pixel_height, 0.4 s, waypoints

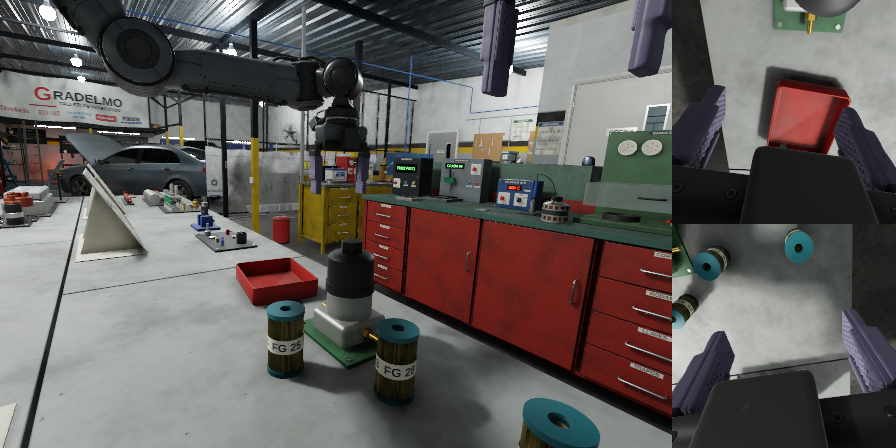R 175 -77 283, 0 100 0, 58 0 -81, 94. L 8 52 685, 0 100 0, -89 0 -46, 94. Base. Camera 323, 1 18 98, 100 -3 0

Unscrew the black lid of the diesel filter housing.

L346203245500596500500 B500500500
